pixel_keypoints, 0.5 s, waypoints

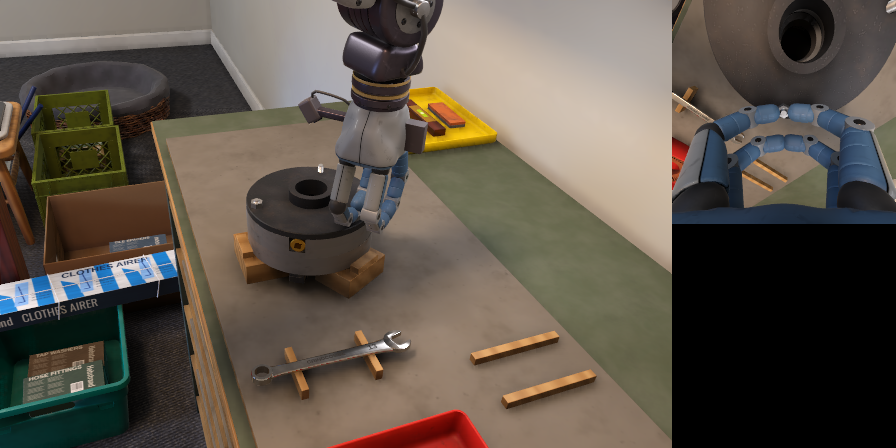R 38 -4 687, -5 82 56, 40 -50 77, 7, tips 18 -11 131, 18 12 131, -18 6 129, -18 -6 129. Base. Camera 483, 4 -83 -56

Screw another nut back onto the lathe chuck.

R532360488516503499531498479t500508495i500488492m500491494r500509494
